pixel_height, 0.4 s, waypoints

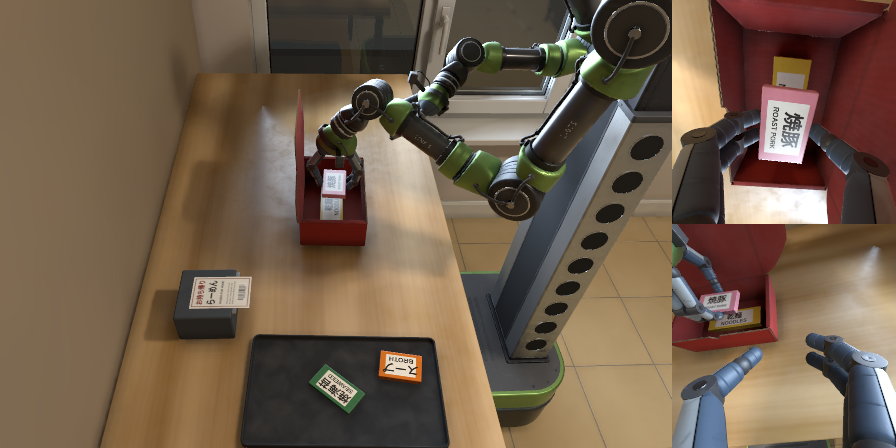R 171 780 1097, -71 70 -6, 1 9 100, 47, tips 0 -33 145, 12 32 146, -12 32 147. L 25 831 950, 0 100 -1, -100 0 0, 50, tips 0 35 145, 12 -32 146, -12 -33 146. Base. Camera 928, 2 72 70, 100 -3 0

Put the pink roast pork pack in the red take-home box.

R393127148500500500501t500500500i500500500m500500500 L333198039501499500485t500493499i500506499m500505499 B500500500
